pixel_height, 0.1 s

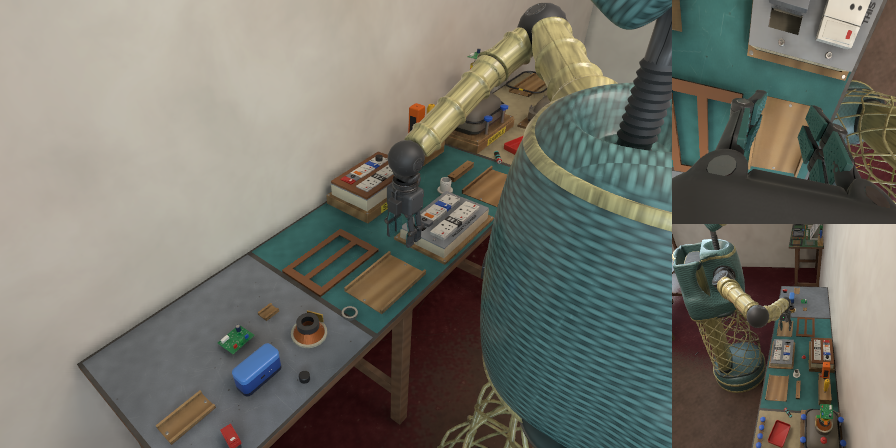R 134 830 1033, 1 100 3, 69 1 -72, 53. Camera 933, -3 61 79, 100 6 0

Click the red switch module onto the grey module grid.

R392243102499501500500
